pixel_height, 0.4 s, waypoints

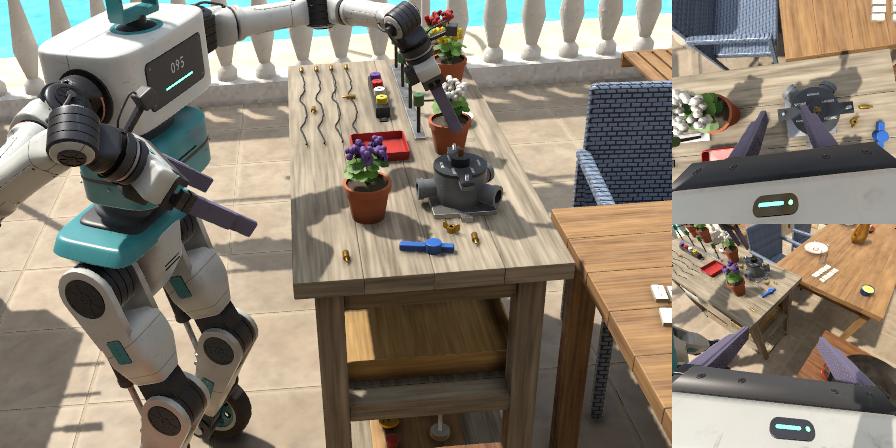R -194 590 1071, 59 66 46, 55 9 -83, 128. L 220 765 1728, 42 91 4, 9 0 -100, 62. Base. Camera 932, -3 51 86, 100 5 0

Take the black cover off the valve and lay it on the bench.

R223203343 L458144137500521499500 B500500500
